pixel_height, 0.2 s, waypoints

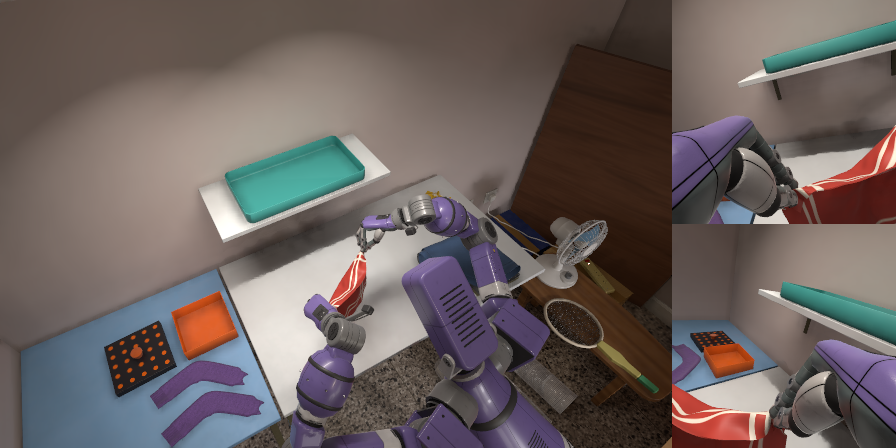R 53 1001 809, -35 91 -24, -88 -22 42, 0, tips 13 42 124, 21 46 124, 5 51 126, -12 47 122. L -63 1011 596, 6 91 40, 75 23 -63, 0, tips 15 -39 125, 22 -50 126, 4 -47 125, -13 -47 122. Base. Camera 1329, -3 74 67, 100 3 0

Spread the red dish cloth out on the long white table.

R362249309500498498500t508538478i497479488m500487493r500500500 L325313296498500499500t505460477i496525487m501511494 B500500500
